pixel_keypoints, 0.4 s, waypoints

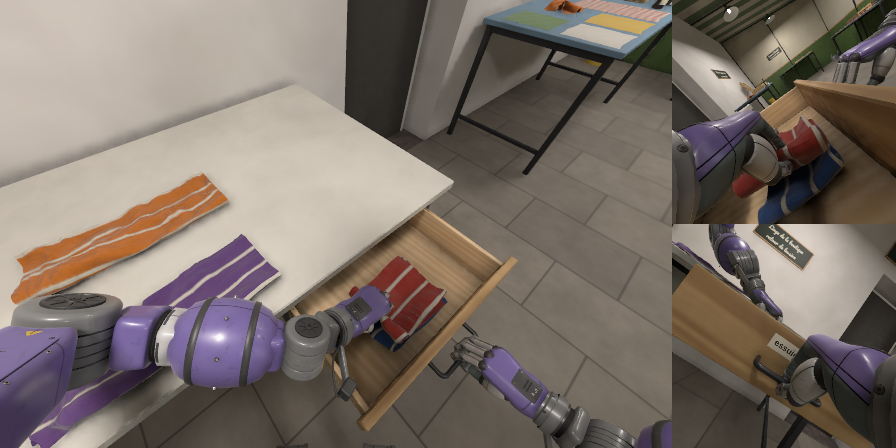R 251 277 534, -40 11 91, -51 -85 -12, 0, tips 15 44 122, 17 53 124, 4 52 123, -12 55 122. L 91 197 563, 27 40 88, -71 69 -9, 1, tips 16 -42 122, 21 -59 124, 4 -58 125, -12 -55 122. Base. Head 0 52. Camera 1280, 0 -62 -79

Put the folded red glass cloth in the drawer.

R684739491624706493620693493t504530483i503485493m501495497r501496498 L531626498533645496546626500t499514502i500494501m500493501r500489500 B500500500 E500501
